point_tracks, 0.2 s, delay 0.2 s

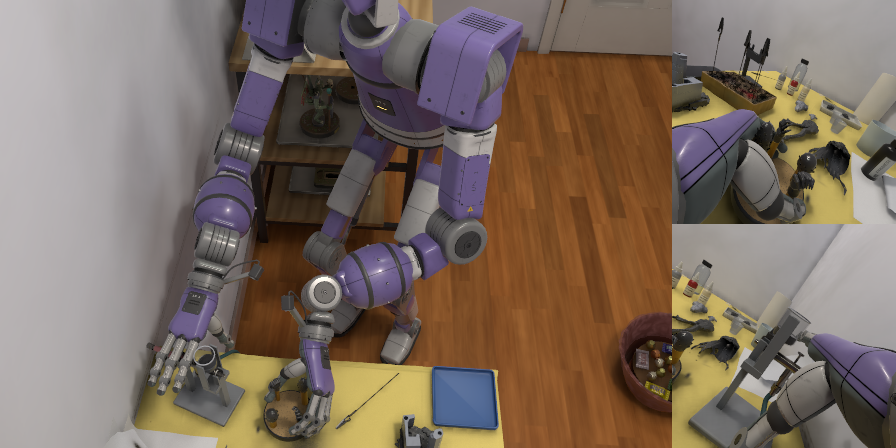R -251 255 1203, -11 91 39, -26 36 -90, 96, tips 47 -31 111, 27 144 97, 4 153 102, -18 145 97. L -93 337 1198, -64 76 10, -62 -59 51, 63, tips 15 -8 123, 21 -85 125, 5 -86 125, -13 -97 121. Base. Camera 1827, 0 -65 -76
0: (196.8, 307.5, 1.155)
1: (208.8, 348.3, 1.255)
2: (179.8, 383.7, 1.151)
3: (0.047, -0.031, 0.111)
4: (0.027, 0.144, 0.097)
5: (0.004, 0.153, 0.102)
6: (-0.018, 0.145, 0.097)
10: (325.6, 361.6, 1.186)
11: (269.3, 394.8, 1.219)
12: (296.5, 428.8, 1.177)
13: (0.015, -0.008, 0.123)
14: (0.021, -0.085, 0.125)
15: (0.005, -0.086, 0.125)
16: (-0.013, -0.097, 0.121)
base: (0.000, 0.000, 0.000)

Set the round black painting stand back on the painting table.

0: (196.8, 307.8, 1.156)
1: (208.8, 348.6, 1.255)
2: (179.8, 384.0, 1.151)
4: (0.027, 0.143, 0.097)
6: (-0.018, 0.144, 0.098)
10: (325.4, 361.8, 1.186)
11: (268.3, 393.7, 1.221)
12: (297.5, 430.4, 1.176)
13: (0.015, -0.003, 0.123)
14: (0.021, -0.090, 0.125)
15: (0.005, -0.091, 0.125)
16: (-0.013, -0.102, 0.121)
